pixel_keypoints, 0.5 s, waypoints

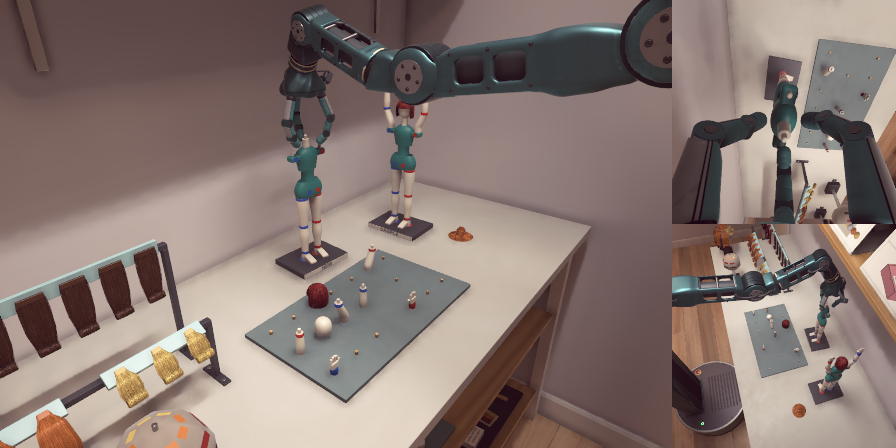R -68 -192 1038, 4 91 41, 42 36 -83, 46, tips 0 -31 153, 27 15 152, -27 16 152. Base. Camera 596, -2 -90 -44

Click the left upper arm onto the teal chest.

R473269498465349494473358485t500500500i500500500m500500500 B500500500
